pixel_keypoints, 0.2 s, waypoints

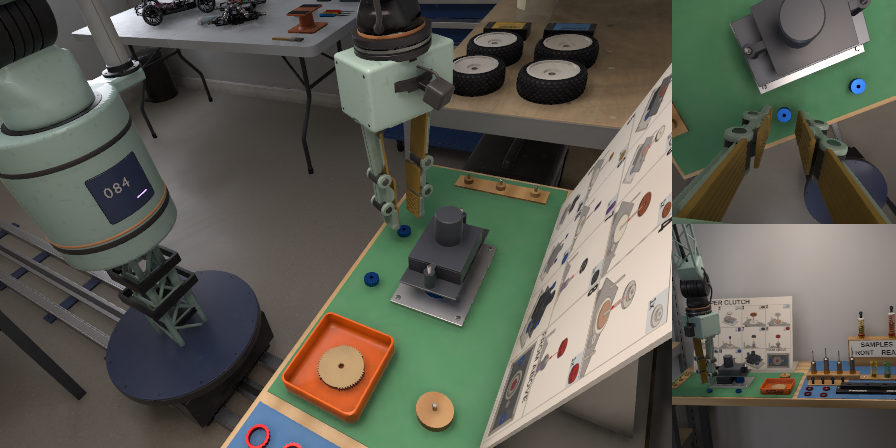R 101 -27 655, 15 75 64, -87 41 -28, 33. Camera 475, -15 -75 -65

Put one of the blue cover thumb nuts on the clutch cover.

R560380512
